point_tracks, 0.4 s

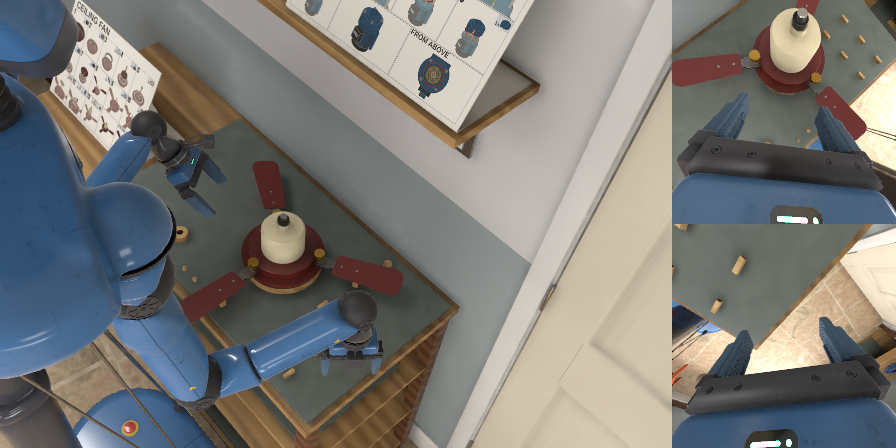R 29 300 1526, -6 62 78, 100 -1 8, 94. L -280 -66 1662, 51 60 61, -15 76 -63, 94. Base. Camera 2284, 6 -63 -78
0: (352.9, 337.0, 1.432)
1: (321.7, 366.2, 1.521)
2: (375.4, 364.7, 1.530)
10: (179.3, 159.7, 1.589)
11: (206.2, 212.9, 1.627)
12: (219.0, 176.2, 1.698)
base: (0.000, 0.000, 0.000)

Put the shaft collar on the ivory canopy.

0: (353.3, 336.6, 1.433)
1: (322.1, 365.9, 1.522)
2: (375.7, 364.4, 1.531)
10: (178.3, 159.3, 1.589)
11: (205.0, 212.6, 1.627)
12: (217.9, 175.9, 1.699)
